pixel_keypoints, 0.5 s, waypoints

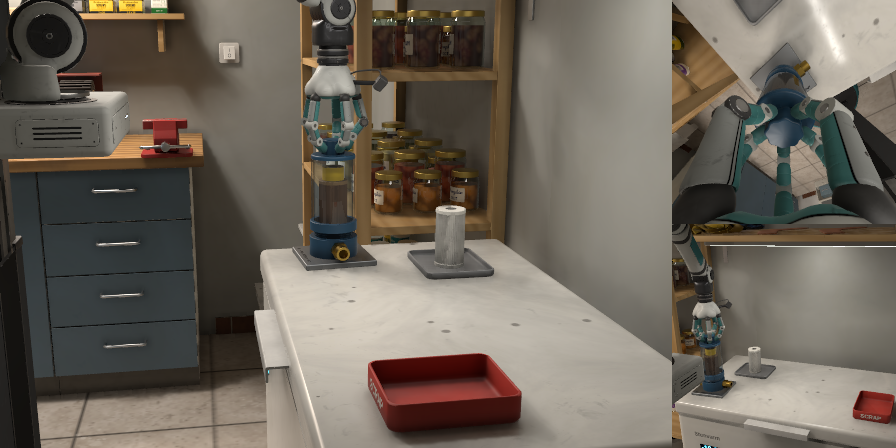R -6 -154 1554, 0 97 23, -98 4 -18, 36, tips 0 -26 146, 25 -8 146, 15 22 146, -16 21 146, -25 -9 146. Base. Camera 445, 0 -97 -23

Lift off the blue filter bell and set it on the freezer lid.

R496229489506325489486326490t500529481i462512471m476466469r525467469l540515468 B500500500
